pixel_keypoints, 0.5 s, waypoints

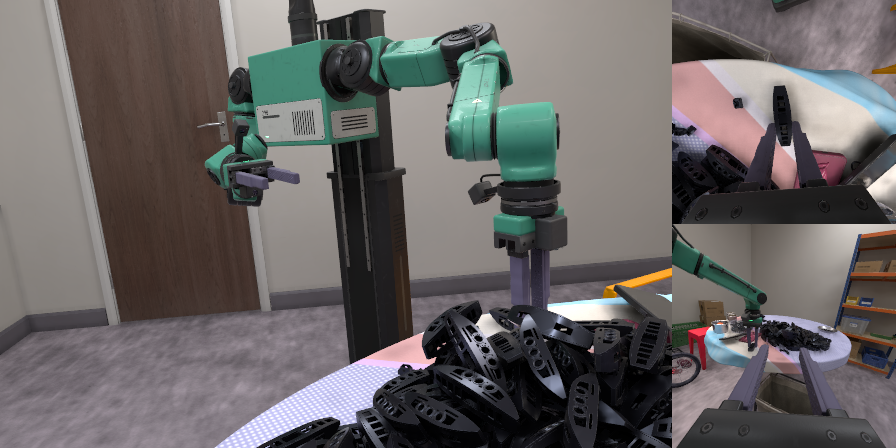R -93 -70 856, 54 18 -82, -84 19 -51, 45. L 242 118 654, 10 97 21, 84 -20 51, 22. Camera 296, -10 -97 -21

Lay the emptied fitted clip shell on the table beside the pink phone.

R412423500 L691490498710621507675642489
